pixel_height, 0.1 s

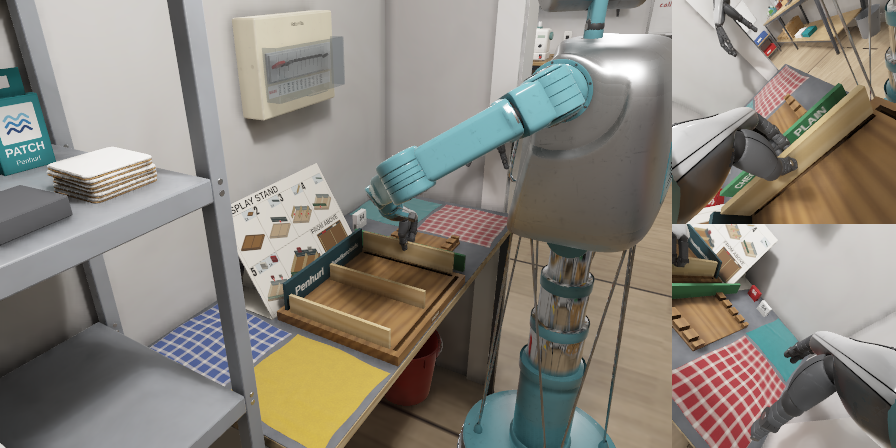R 462 530 1552, 0 100 0, -92 0 40, 96, tips 15 -12 123, 21 106 124, 4 106 125. L 169 655 1256, 1 100 1, -56 2 -83, 4, tips 15 -38 124, 21 -57 125, 4 -57 125. Base. Camera 742, -2 42 91, 100 4 0

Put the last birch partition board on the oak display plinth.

R486163213 L405244087500500499496t501488496i500508497m500504498 B500500500
